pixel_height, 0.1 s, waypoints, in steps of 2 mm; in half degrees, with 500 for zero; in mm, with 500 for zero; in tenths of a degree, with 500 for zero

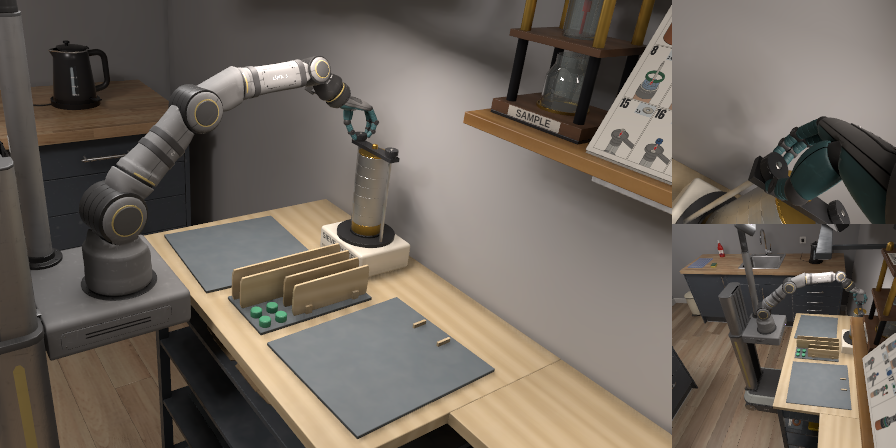R 103 495 1535, 19 98 7, 91 -21 36, 24, tips 9 20 104, 21 57 105, 6 56 105. Base. Camera 1663, 4 44 90, 100 -8 0

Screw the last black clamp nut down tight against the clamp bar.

R360132585500519500486t514531487i497486495m499486494 B500500500
